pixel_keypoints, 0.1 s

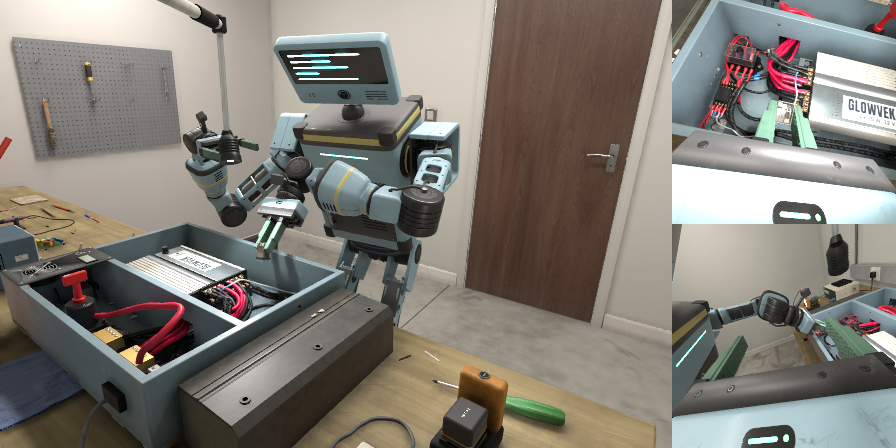R -274 -201 1142, 72 28 -63, -69 32 -65, 110. L -165 51 953, -38 83 -40, -82 -11 56, 20. Camera 502, 1 -95 -31

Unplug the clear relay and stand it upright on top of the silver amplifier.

R378380500 L437466532410523525416525537
